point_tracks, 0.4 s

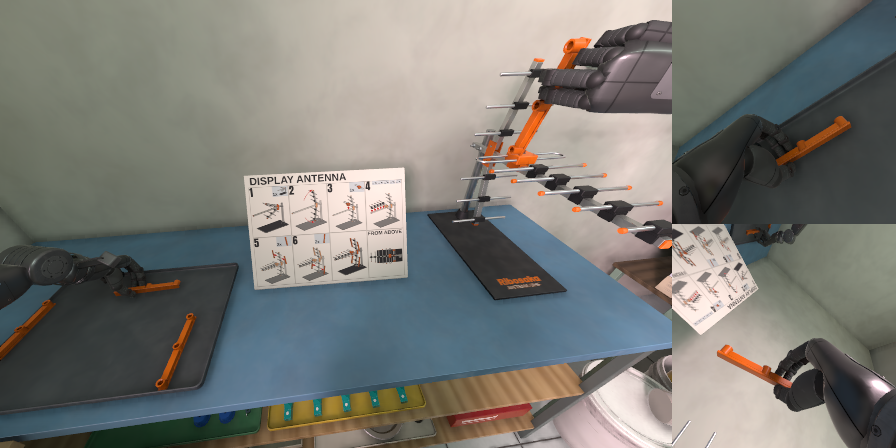R 301 -190 323, -8 -58 81, -100 5 -6, 8, tips 15 35 124, 23 58 125, 6 59 125, -10 43 56, -22 41 51. L -534 170 636, 7 81 58, 16 57 -81, 15, tips 15 -32 125, 24 -64 125, 6 -62 125, -10 -40 66, -21 -39 60. Base. Head 9 29. Camera 517, -2 -81 -58
0: (666.5, 94.5, 0.225)
1: (569.2, 81.7, 0.324)
2: (549.3, 82.1, 0.322)
3: (0.015, 0.035, 0.124)
4: (0.023, 0.058, 0.125)
5: (0.006, 0.059, 0.125)
6: (-0.010, 0.043, 0.056)
7: (-0.022, 0.041, 0.051)
10: (104.6, 254.1, 0.566)
11: (129.6, 292.7, 0.621)
12: (136.5, 282.1, 0.650)
13: (0.015, -0.032, 0.125)
14: (0.024, -0.064, 0.125)
15: (0.006, -0.062, 0.125)
16: (-0.010, -0.040, 0.066)
17: (-0.021, -0.039, 0.060)
base: (0.000, 0.000, 0.000)
head: (0.151, 0.500)

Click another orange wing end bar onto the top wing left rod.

0: (666.9, 94.5, 0.225)
1: (566.5, 81.7, 0.323)
2: (552.5, 82.0, 0.322)
3: (0.016, 0.049, 0.119)
4: (0.023, 0.051, 0.123)
5: (0.005, 0.052, 0.122)
6: (-0.011, 0.042, 0.056)
10: (105.1, 254.5, 0.566)
11: (131.5, 290.6, 0.628)
12: (135.4, 284.7, 0.645)
13: (0.015, -0.038, 0.124)
14: (0.024, -0.060, 0.125)
15: (0.006, -0.058, 0.125)
16: (-0.010, -0.040, 0.065)
head: (0.149, 0.498)
